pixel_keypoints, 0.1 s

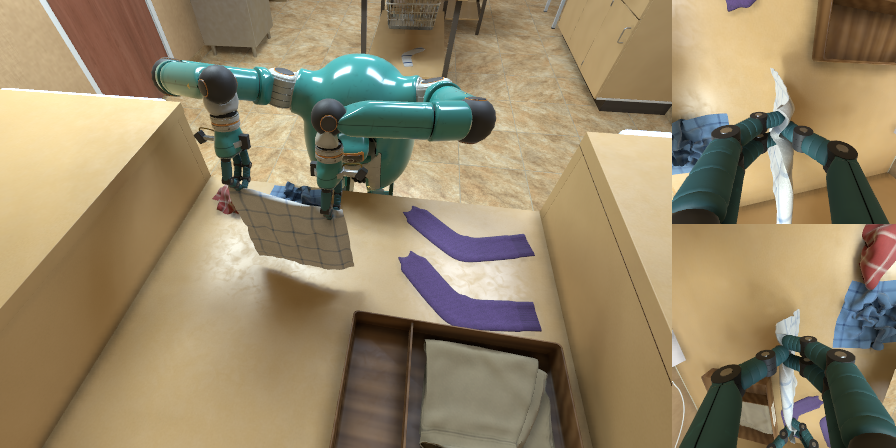R -233 -91 836, 0 79 61, 21 -60 77, 0, tips 0 -3 141, 12 6 144, -12 5 145. L -15 -24 834, 0 80 60, -22 59 -78, 0, tips 0 5 142, 12 -6 144, -12 -6 144. Base. Camera 878, -5 -64 -77

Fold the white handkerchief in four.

R396361525404432528407426527t500513493i500487494m500486493 L495407525494474530496467528t500486492i500511495m500513494 B500500500
